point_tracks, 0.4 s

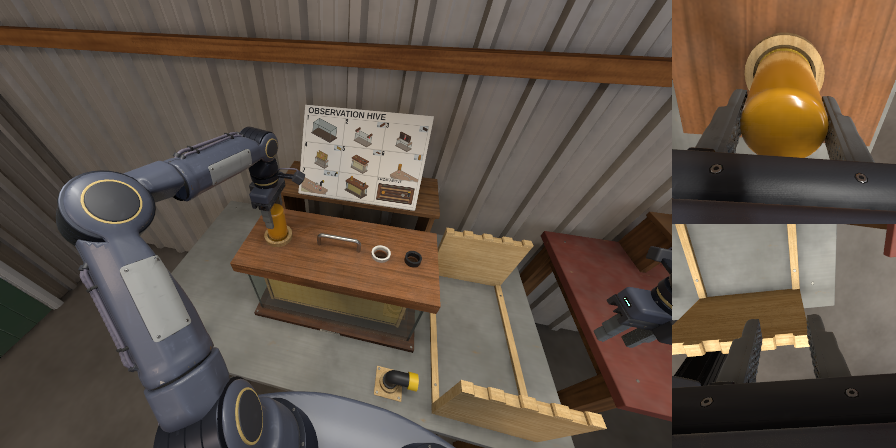R 527 211 481, 0 71 71, 97 17 -17, 36. L -176 -21 736, -1 71 71, -23 69 -69, 57. Base. Camera 891, 0 -71 -71
0: (675.9, 304.7, 0.397)
1: (598.9, 332.1, 0.486)
2: (633.4, 339.4, 0.476)
10: (265.8, 181.2, 0.651)
11: (268.0, 224.9, 0.710)
12: (278.6, 206.9, 0.763)
base: (0.000, 0.000, 0.000)

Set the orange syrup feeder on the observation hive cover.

0: (676.0, 304.8, 0.396)
1: (598.9, 332.2, 0.486)
2: (633.5, 339.5, 0.476)
10: (265.7, 181.3, 0.652)
11: (265.8, 228.4, 0.701)
12: (280.3, 204.0, 0.773)
